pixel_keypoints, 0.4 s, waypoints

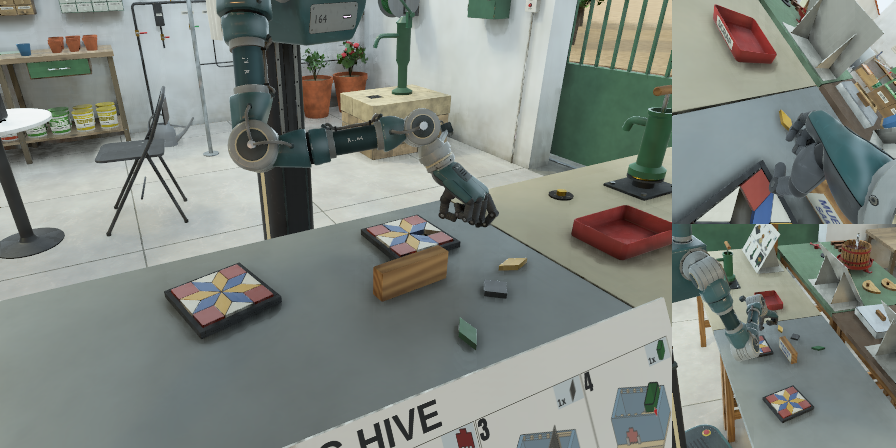R 264 4 986, 3 89 46, 84 23 -49, 22, tips 17 21 106, 17 73 108, 6 43 74, -10 40 66, -21 39 59. Base. Camera 1312, -3 -89 -45

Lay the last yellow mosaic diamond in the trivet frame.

R679452456659530460682542450t500500500i500500500m500500500r500500500l499500500 B500500500
